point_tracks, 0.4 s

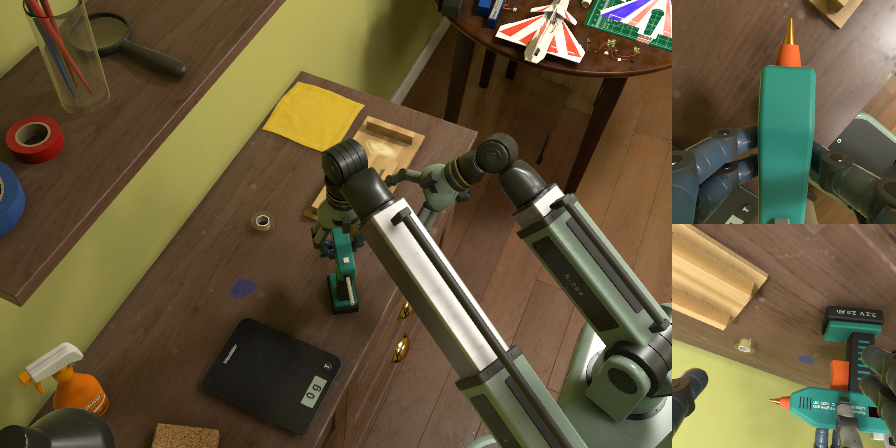R 111 -22 1455, -71 42 57, 18 89 -43, 110, tips 0 -64 146, 12 63 147, -12 64 147. L 12 43 1405, -1 59 81, 99 -11 9, 25, tips 0 22 145, 12 -21 146, -12 -21 146. Camera 1299, 2 -60 -80
0: (440.7, 184.1, 1.387)
1: (385.2, 182.9, 1.483)
2: (399.4, 241.8, 1.427)
3: (0.000, -0.064, 0.146)
4: (0.012, 0.063, 0.147)
5: (-0.012, 0.064, 0.147)
10: (342.2, 207.1, 1.309)
11: (353.1, 244.5, 1.408)
12: (329.2, 247.3, 1.403)
13: (0.000, 0.022, 0.145)
14: (0.012, -0.021, 0.146)
15: (-0.012, -0.021, 0.146)

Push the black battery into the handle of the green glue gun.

0: (442.3, 182.6, 1.387)
1: (386.8, 181.3, 1.484)
2: (401.0, 240.4, 1.428)
3: (0.000, -0.065, 0.146)
10: (342.2, 207.1, 1.308)
11: (353.5, 244.5, 1.407)
12: (328.7, 247.4, 1.403)
13: (0.000, 0.024, 0.145)
14: (0.012, -0.023, 0.146)
15: (-0.012, -0.023, 0.146)
